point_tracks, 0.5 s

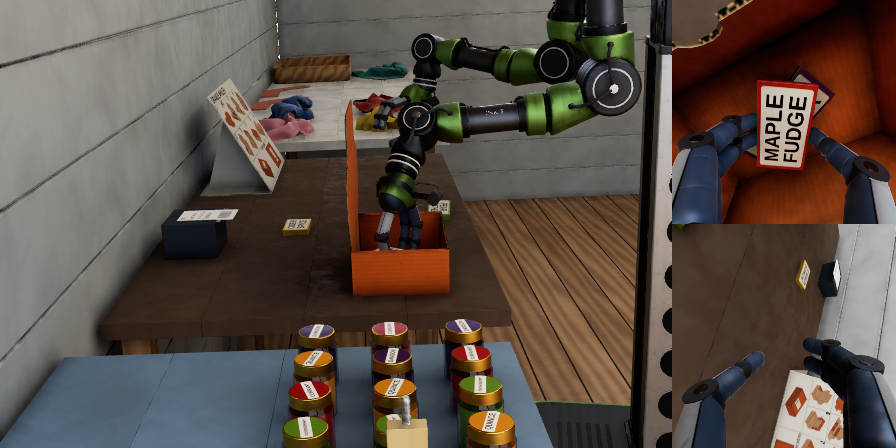R 127 -224 2213, -65 72 -25, -53 -66 -52, 42, tips 0 -30 145, 12 29 147, -12 29 147. L 112 53 1666, 0 96 27, -56 23 -80, 50, tips 0 33 145, 12 -34 147, -12 -34 147. Base. Camera 1326, -5 -96 -27
0: (417.2, 98.2, 2.243)
1: (393.0, 140.7, 2.229)
2: (380.3, 122.7, 2.197)
3: (0.000, -0.030, 0.145)
4: (0.012, 0.029, 0.147)
5: (-0.012, 0.029, 0.147)
10: (397.0, 188.5, 1.633)
11: (386.2, 256.4, 1.639)
12: (405.1, 246.9, 1.694)
13: (0.000, 0.033, 0.145)
14: (0.012, -0.034, 0.147)
15: (-0.012, -0.034, 0.147)
base: (0.000, 0.000, 0.000)

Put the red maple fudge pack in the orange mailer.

0: (417.2, 98.3, 2.243)
1: (393.0, 140.7, 2.229)
2: (380.3, 122.7, 2.197)
3: (0.000, -0.029, 0.146)
4: (0.012, 0.030, 0.146)
10: (397.3, 190.1, 1.635)
11: (388.4, 257.0, 1.646)
12: (403.4, 249.4, 1.690)
13: (0.000, 0.030, 0.144)
14: (0.012, -0.030, 0.146)
15: (-0.012, -0.030, 0.146)
